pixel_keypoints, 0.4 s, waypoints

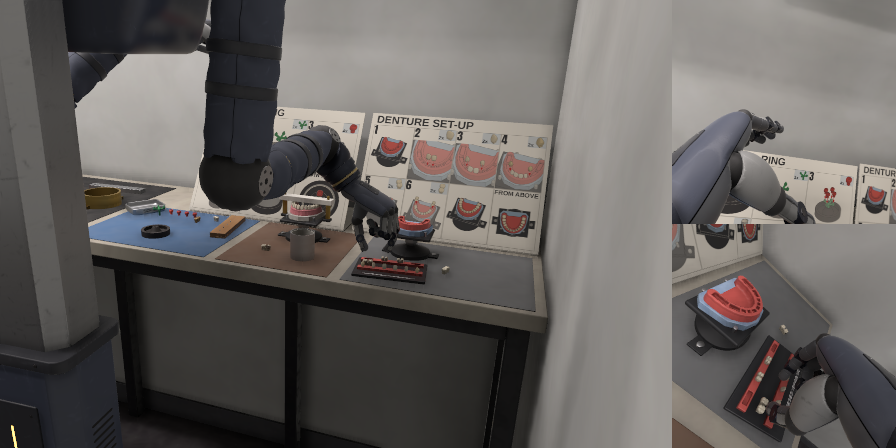R 78 42 1043, 0 95 31, 99 5 -16, 16, tips 15 25 124, 16 69 125, 6 43 74, -10 40 66, -21 39 60. L -222 -381 1194, 79 49 36, 1 57 -82, 96, tips 15 12 123, 21 -106 124, 4 -106 125, -13 -107 122, -28 -104 102. Base. Camera 410, 3 -95 -31

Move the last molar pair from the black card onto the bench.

R532452508520539509542541505t500500500i500500500m500500500r500500500l500500500 L353194500397257500404233500 B500500500
